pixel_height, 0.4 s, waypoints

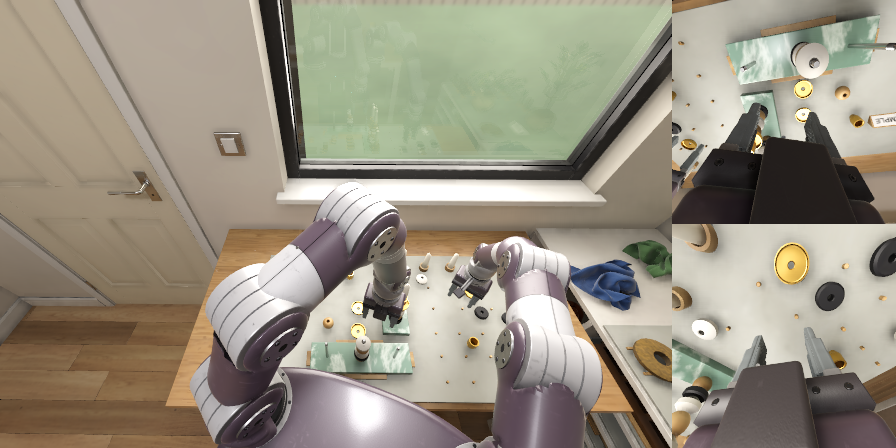R 411 828 431, 0 100 0, 78 0 -63, 56. L 119 732 323, -1 100 0, -94 -1 34, 65. Base. Camera 907, 0 74 68, 100 0 0

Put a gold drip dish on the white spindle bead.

R460296079500500500500 L379316175500500500500 B515460619
